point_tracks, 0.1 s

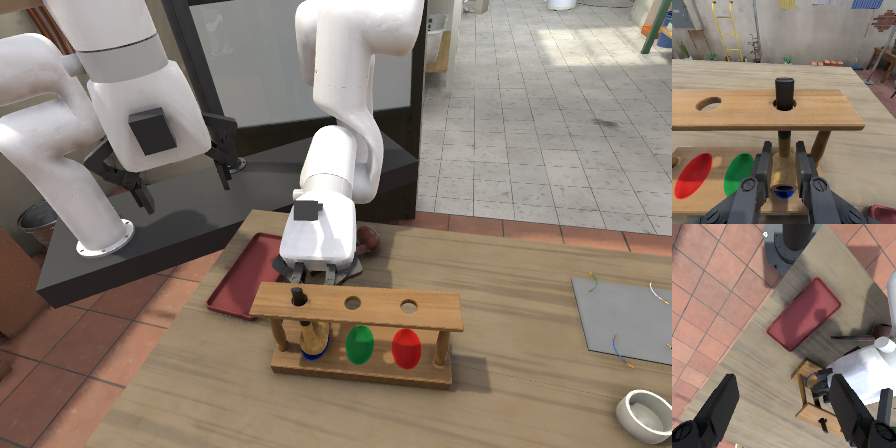R -194 -45 459, 10 75 66, 91 -33 24, 89. L -31 100 467, -11 88 -47, -98 -2 18, 25. Camera 462, -10 -75 -66
0: (143.1, 97.2, 0.380)
1: (141.6, 201.4, 0.446)
2: (226.9, 175.4, 0.472)
10: (322.6, 219.4, 0.523)
11: (295.0, 297.7, 0.471)
12: (327.9, 299.8, 0.463)

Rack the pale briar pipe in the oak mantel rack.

0: (143.1, 97.2, 0.380)
1: (141.7, 201.4, 0.446)
2: (226.9, 175.3, 0.472)
10: (321.5, 231.2, 0.517)
11: (293.0, 311.5, 0.463)
12: (326.4, 314.0, 0.455)
